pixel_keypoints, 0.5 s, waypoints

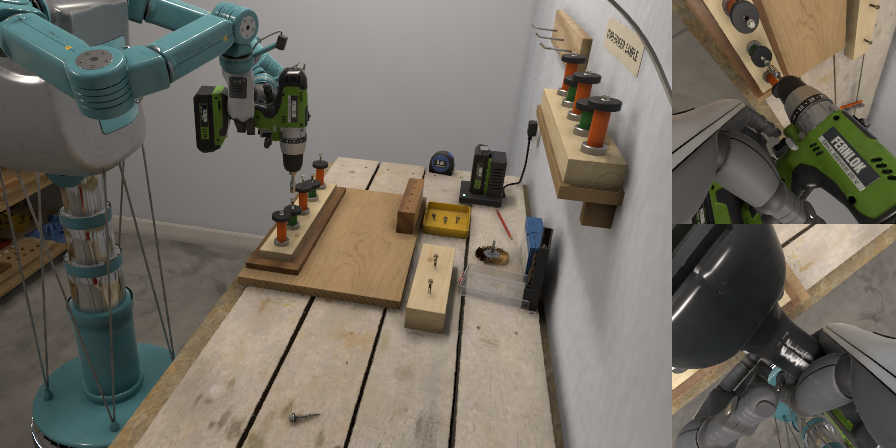R -181 -215 1266, 1 30 95, -9 95 -30, 0, tips 21 57 110, 21 45 88, 5 37 79. L -143 -223 1237, 6 19 -98, 2 -98 -19, 72, tips 15 12 123, 16 -106 124, 6 -43 74. Base. Camera 648, 3 -90 -44

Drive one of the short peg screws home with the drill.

R404309502415346501414359501t509529474i499491490m501498490 L433341502430308502430375502t500500500i500501500m501500500 B500500500
